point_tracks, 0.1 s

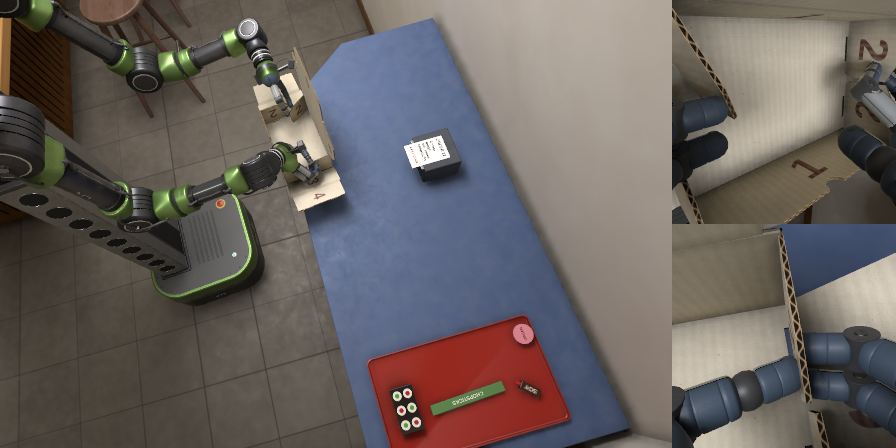R -62 -183 1250, 72 7 69, 26 90 -36, 0, tips 0 2 124, 12 15 128, -12 16 130. L -150 -351 1261, 41 77 49, 9 50 -86, 61, tips 0 39 138, 12 -39 139, -12 -40 140. Base. Camera 1137, -9 -34 -93
0: (283.1, 156.1, 1.168)
1: (314.1, 160.6, 1.254)
2: (315.6, 166.1, 1.247)
3: (0.000, 0.002, 0.124)
4: (0.012, 0.015, 0.128)
5: (-0.012, 0.016, 0.130)
10: (267.3, 72.0, 1.202)
11: (286.1, 112.5, 1.225)
12: (286.4, 105.8, 1.296)
13: (0.000, 0.039, 0.138)
14: (0.012, -0.039, 0.139)
15: (-0.012, -0.040, 0.140)
base: (0.000, 0.000, 0.000)

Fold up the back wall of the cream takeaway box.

0: (283.9, 158.0, 1.176)
1: (314.3, 162.2, 1.263)
2: (315.9, 167.7, 1.256)
3: (0.000, 0.011, 0.118)
4: (0.012, 0.005, 0.124)
5: (-0.012, 0.003, 0.123)
10: (264.4, 71.2, 1.197)
11: (283.6, 111.9, 1.215)
12: (283.9, 105.5, 1.291)
13: (0.000, 0.040, 0.138)
14: (0.012, -0.037, 0.139)
15: (-0.012, -0.051, 0.141)
